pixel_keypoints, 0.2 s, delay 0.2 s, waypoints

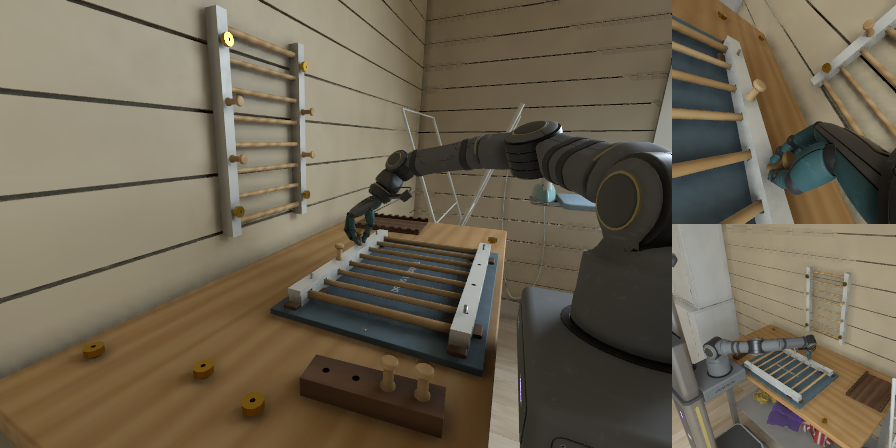R 62 40 860, -1 97 25, -99 2 -13, 4, tips 13 30 104, 21 46 105, 6 48 104. Base. Camera 309, 0 -97 -24

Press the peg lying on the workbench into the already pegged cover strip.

R525460503526528501520528502t501514495i498494498m499491497 B500500500
